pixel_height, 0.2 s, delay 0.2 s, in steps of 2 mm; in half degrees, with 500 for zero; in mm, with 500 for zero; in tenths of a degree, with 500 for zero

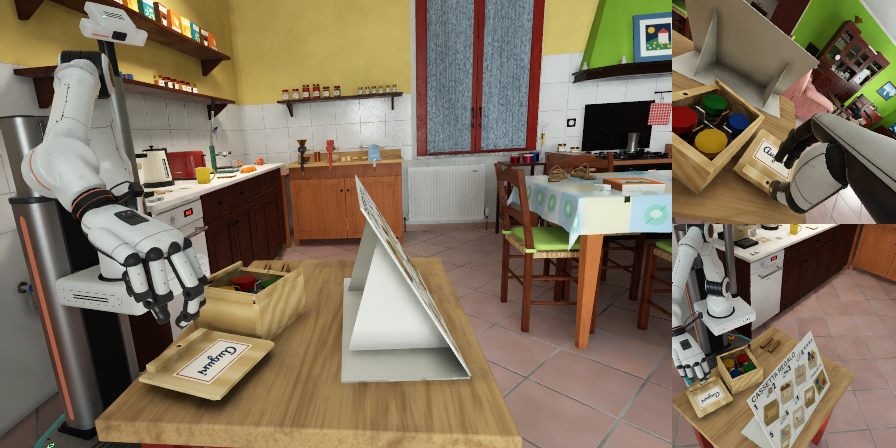R -280 267 576, 11 99 -3, 93 -11 -36, 31, tips 21 40 177, 34 93 178, 9 93 178, -14 57 94, -31 56 85. Base. Camera 1122, -1 23 97, 100 6 0

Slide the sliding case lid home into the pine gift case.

R173313426500500499499t500500500i500500500m500500500r499500500l501499500 B500500500
